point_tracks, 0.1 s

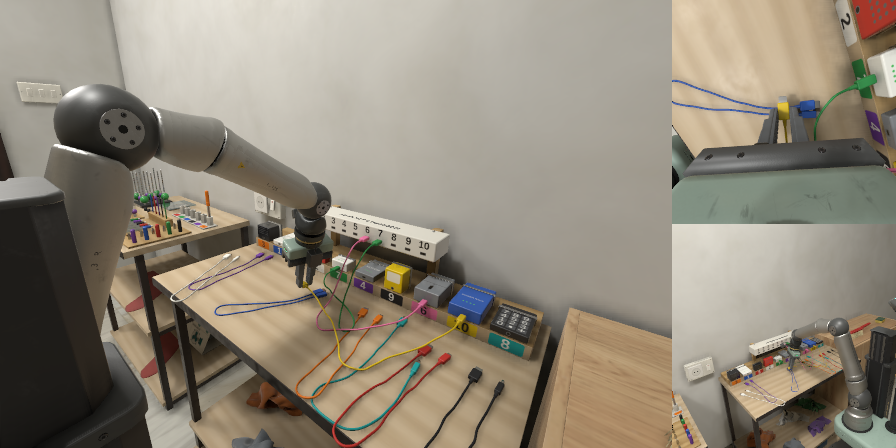R -79 140 754, -14 85 50, 86 -15 49, 16. Base. Camera 423, 2 -95 -31
0: (307.8, 239.6, 0.694)
1: (296.8, 281.2, 0.745)
2: (309.9, 277.6, 0.763)
base: (0.000, 0.000, 0.000)

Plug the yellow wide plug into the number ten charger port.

0: (309.1, 236.2, 0.690)
1: (301.0, 277.4, 0.745)
2: (308.3, 275.5, 0.755)
